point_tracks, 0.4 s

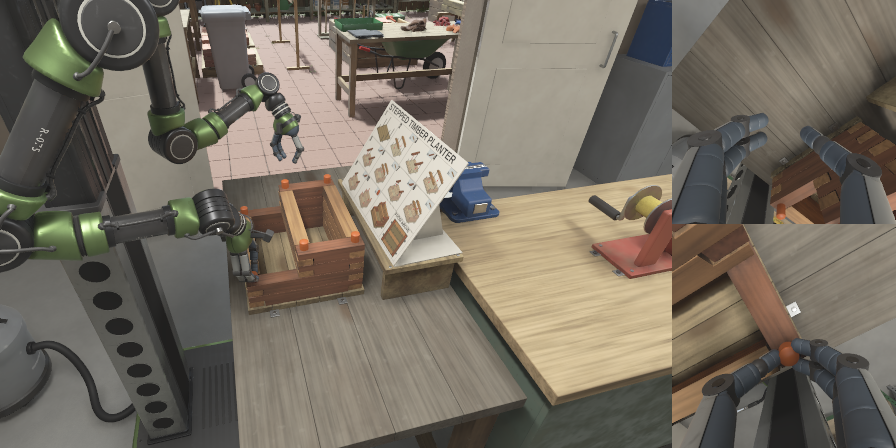R -205 119 1009, 15 82 56, -14 57 -81, 9, tips 0 -11 143, 12 16 145, -12 15 146. L -162 -226 1391, -1 81 58, 86 30 -42, 35, tips 0 27 145, 12 -25 146, -12 -26 146. Base. Camera 1626, 1 -81 -59
0: (238.0, 231.9, 0.943)
1: (253.4, 267.3, 1.021)
2: (249.8, 275.2, 0.997)
3: (0.000, -0.011, 0.143)
4: (0.012, 0.016, 0.145)
5: (-0.012, 0.015, 0.146)
10: (284.9, 122.5, 1.322)
11: (293.8, 158.2, 1.380)
12: (280.7, 154.4, 1.403)
13: (0.000, 0.027, 0.145)
14: (0.012, -0.025, 0.146)
15: (-0.012, -0.026, 0.146)
base: (0.000, 0.000, 0.000)

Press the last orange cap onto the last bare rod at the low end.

0: (238.2, 234.2, 0.945)
1: (252.6, 270.6, 1.020)
2: (250.1, 276.0, 1.004)
3: (0.000, 0.017, 0.126)
4: (0.012, -0.009, 0.134)
5: (-0.012, -0.010, 0.134)
10: (285.3, 122.6, 1.322)
11: (294.1, 158.3, 1.380)
12: (281.0, 154.5, 1.403)
14: (0.012, -0.026, 0.146)
15: (-0.012, -0.026, 0.147)
